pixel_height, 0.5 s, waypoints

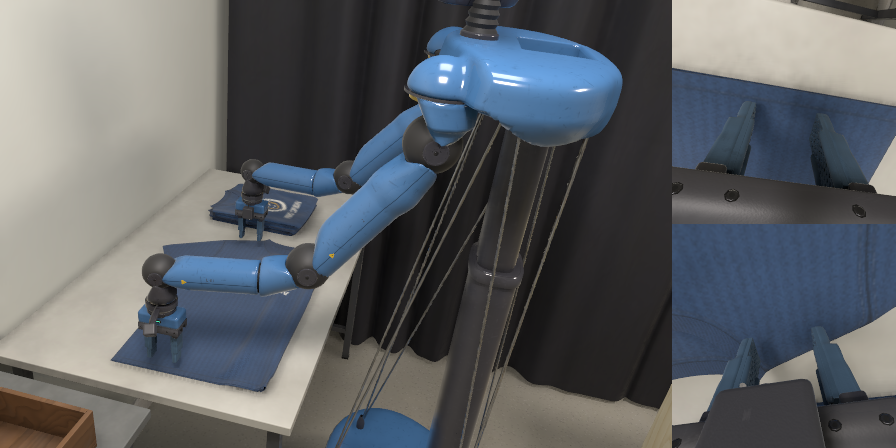R -187 901 1648, 0 100 0, -98 0 19, 50. L -308 903 1047, 1 100 0, -98 1 20, 50. Base. Camera 945, 5 45 89, 99 -10 0

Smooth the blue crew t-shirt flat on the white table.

R244240015500500500500 L157359015500499500500 B500500500
